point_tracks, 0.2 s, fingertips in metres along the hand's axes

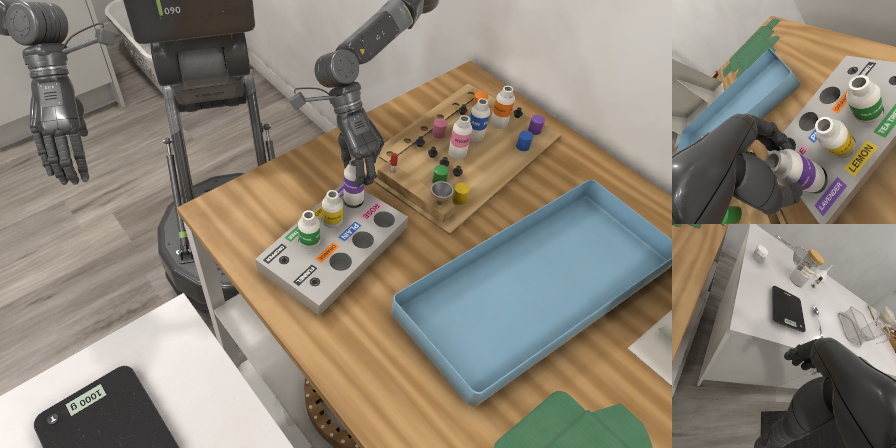R -450 -126 1098, 0 64 77, 22 75 -62, 96, tips 15 -12 123, 21 106 124, 4 106 125, -13 107 122, -28 104 102. L 40 -110 1329, -1 64 76, -51 -66 55, 38, tips 15 -20 124, 24 -73 126, 6 -73 125, -10 -42 56, -22 -42 51. Base. Camera 1081, 0 -64 -77
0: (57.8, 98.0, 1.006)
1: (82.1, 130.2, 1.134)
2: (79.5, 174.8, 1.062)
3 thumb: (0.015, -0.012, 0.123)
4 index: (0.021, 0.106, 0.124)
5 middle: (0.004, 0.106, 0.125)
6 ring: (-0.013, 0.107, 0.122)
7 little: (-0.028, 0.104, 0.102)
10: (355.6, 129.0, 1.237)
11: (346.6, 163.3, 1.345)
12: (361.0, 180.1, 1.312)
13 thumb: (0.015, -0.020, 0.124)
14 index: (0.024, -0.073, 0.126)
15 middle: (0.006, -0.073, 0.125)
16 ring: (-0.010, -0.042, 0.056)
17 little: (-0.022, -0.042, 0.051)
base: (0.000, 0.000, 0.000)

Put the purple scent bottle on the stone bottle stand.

0: (58.0, 97.9, 1.006)
1: (82.2, 130.1, 1.134)
2: (79.6, 174.8, 1.062)
10: (355.8, 131.4, 1.243)
11: (348.5, 167.6, 1.347)
12: (359.1, 180.1, 1.322)
13 thumb: (0.017, -0.037, 0.120)
14 index: (0.023, -0.063, 0.124)
15 middle: (0.006, -0.065, 0.123)
16 ring: (-0.011, -0.042, 0.057)
17 little: (-0.021, -0.042, 0.051)
